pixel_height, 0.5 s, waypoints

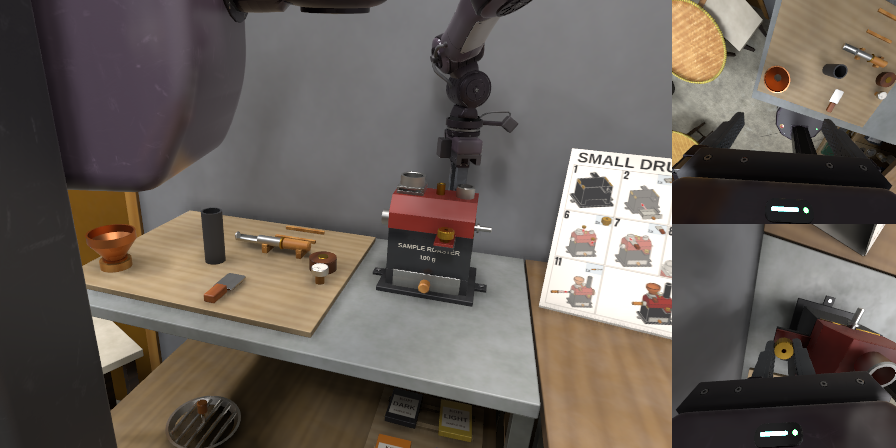R 250 280 910, 0 100 0, 3 0 -100, 24. L -413 87 827, 0 100 0, 100 0 -6, 110. Base. Camera 439, 1 36 93, 100 -2 0

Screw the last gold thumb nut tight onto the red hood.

R454197150500500500476 L094093352 B500500500
